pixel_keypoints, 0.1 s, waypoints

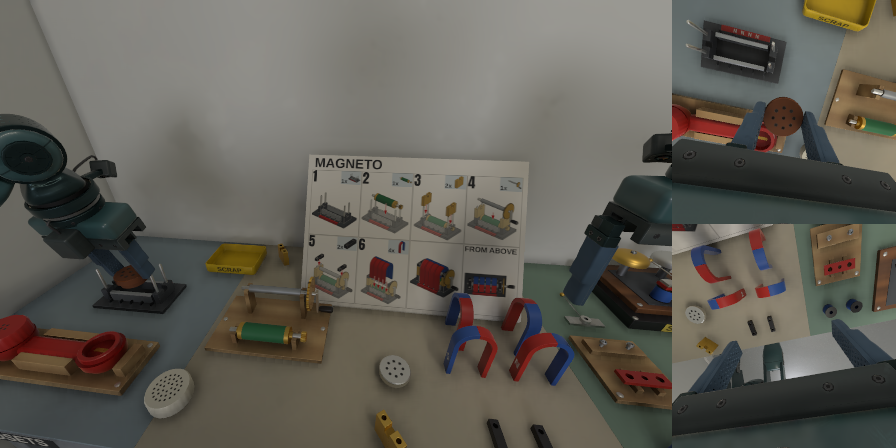R 314 74 282, 0 87 49, 99 6 -10, 110. L -329 71 435, 4 72 69, 99 5 -10, 45. Base. Camera 1232, 0 -87 -49

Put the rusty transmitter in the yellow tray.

R869442501 L287457615340539597311537593 B500500500
